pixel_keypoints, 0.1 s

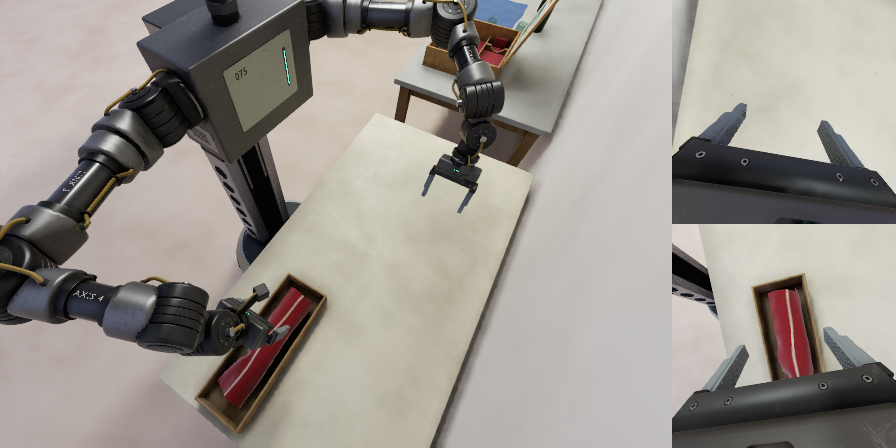R -164 212 700, 23 16 96, 85 45 -28, 105. L 309 -69 889, -21 76 61, -84 -46 29, 100. Base. Camera 884, -2 -51 -86

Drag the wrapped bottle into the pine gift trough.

done
